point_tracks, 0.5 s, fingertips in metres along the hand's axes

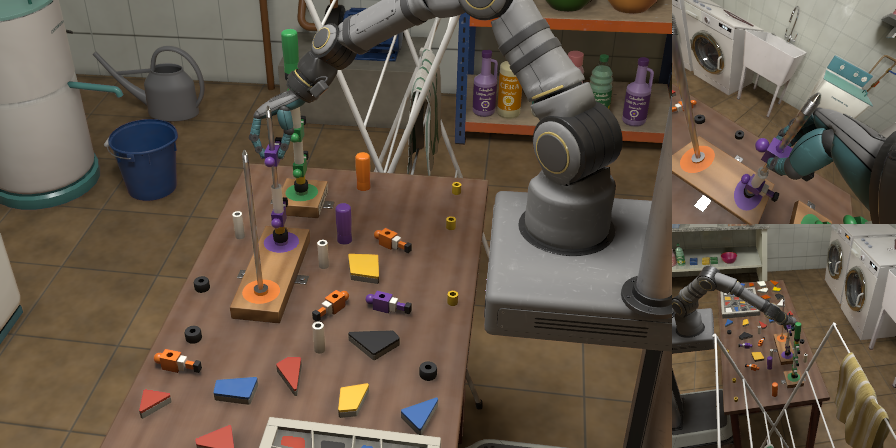R -114 -127 1639, -3 97 26, -98 -8 17, 16, tips 12 23 104, 20 53 105, 5 53 105. Base. Camera 1069, -4 -81 -58
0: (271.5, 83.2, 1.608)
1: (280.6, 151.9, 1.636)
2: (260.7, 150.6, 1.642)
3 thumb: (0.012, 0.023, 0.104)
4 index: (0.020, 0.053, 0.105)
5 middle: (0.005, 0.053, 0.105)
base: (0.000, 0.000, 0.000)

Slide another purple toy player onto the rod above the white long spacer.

0: (274.1, 108.8, 1.637)
1: (278.9, 175.7, 1.667)
2: (267.2, 174.8, 1.670)
3 thumb: (0.014, 0.041, 0.099)
4 index: (0.019, 0.044, 0.102)
5 middle: (0.005, 0.044, 0.102)
